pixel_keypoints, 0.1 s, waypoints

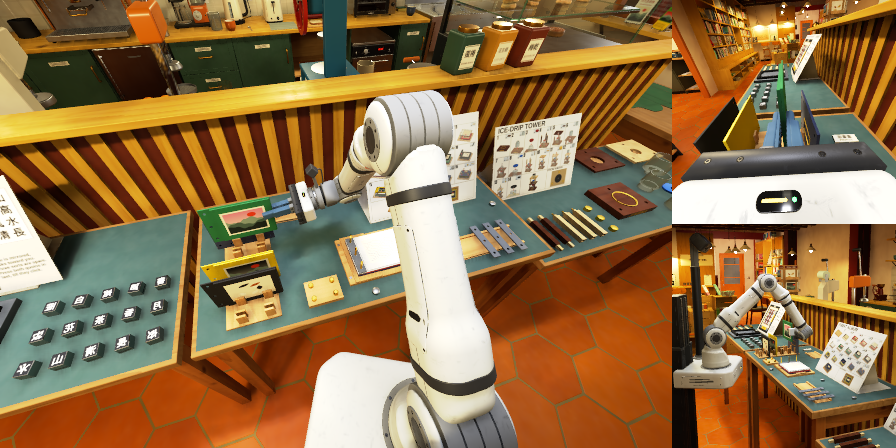R -183 -29 695, -95 30 -8, -29 -73 62, 6. Base. Head 9 49. Camera 667, 0 -66 -75

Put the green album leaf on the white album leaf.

R484453493441476497440469490 B500500500 E496501
